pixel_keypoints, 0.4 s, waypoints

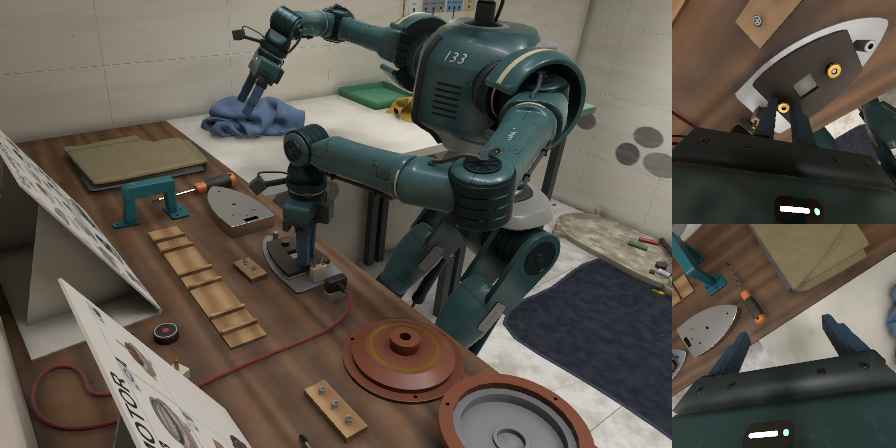R -218 -291 1306, -50 81 30, -26 -47 85, 100. L -54 55 982, -3 87 48, 29 -45 84, 20. Base. Camera 558, 4 -88 -48

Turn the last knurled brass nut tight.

R432252500 L470455501474538495465549506 B500500500
